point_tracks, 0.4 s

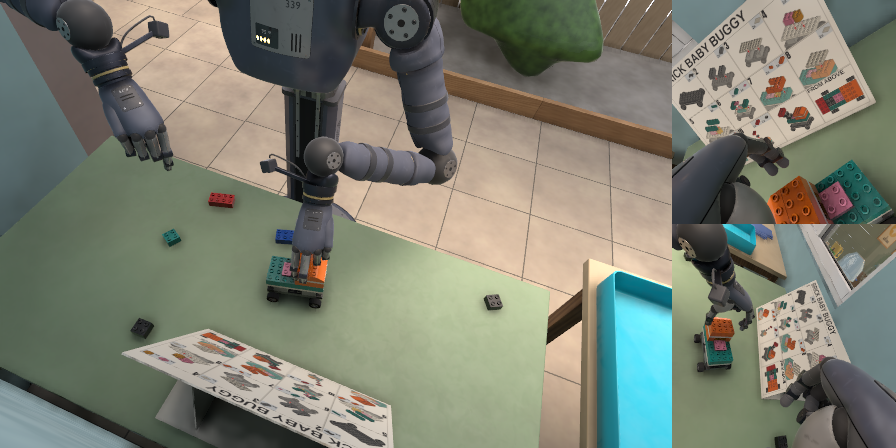R -319 -126 741, -8 59 81, 62 66 -42, 28, tips 15 17 124, 15 76 126, 7 44 74, -10 40 66, -21 39 60. L -67 70 854, -8 58 81, 14 -80 59, 76, tips 15 -1 124, 24 -92 125, 6 -92 125, -10 -40 66, -21 -39 59. Base. Camera 883, 8 -58 -81
0: (138.1, 98.2, 0.644)
1: (153.1, 145.7, 0.751)
2: (164.7, 161.3, 0.731)
3: (0.015, 0.017, 0.124)
4: (0.015, 0.076, 0.126)
5: (0.007, 0.044, 0.074)
6: (-0.010, 0.040, 0.066)
7: (-0.021, 0.039, 0.060)
10: (303.9, 223.1, 0.757)
11: (306.9, 237.6, 0.882)
12: (298.6, 276.6, 0.826)
13: (0.015, -0.001, 0.124)
14: (0.024, -0.092, 0.125)
15: (0.006, -0.092, 0.125)
16: (-0.010, -0.040, 0.066)
17: (-0.021, -0.039, 0.059)
base: (0.000, 0.000, 0.000)

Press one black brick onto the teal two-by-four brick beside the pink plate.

0: (138.2, 98.4, 0.644)
1: (153.1, 145.8, 0.751)
2: (164.8, 161.6, 0.731)
3: (0.015, 0.016, 0.124)
4: (0.015, 0.077, 0.126)
7: (-0.021, 0.039, 0.059)
10: (305.7, 222.7, 0.753)
11: (308.5, 237.5, 0.878)
12: (300.4, 276.7, 0.821)
